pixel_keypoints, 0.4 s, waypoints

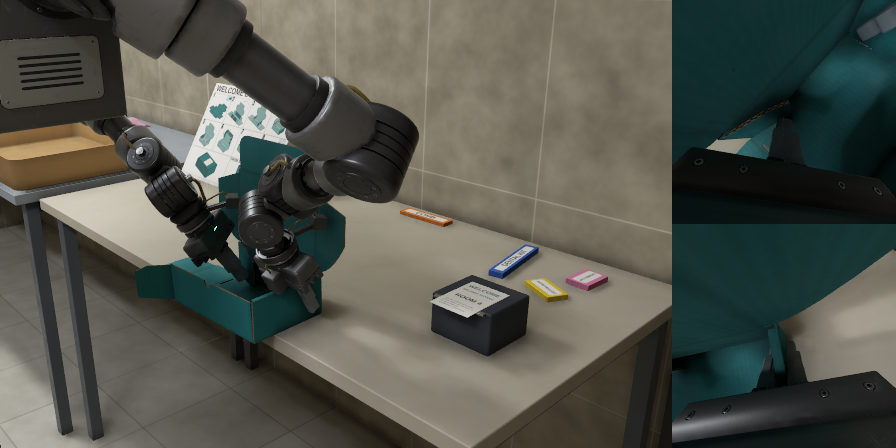R -49 140 1227, 33 71 61, 71 23 -66, 9. L -185 97 1347, 56 75 36, -22 55 -80, 0. Base. Camera 1353, 0 -94 -34

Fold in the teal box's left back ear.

R445554500467618500476623503 L349501507385575506388566506
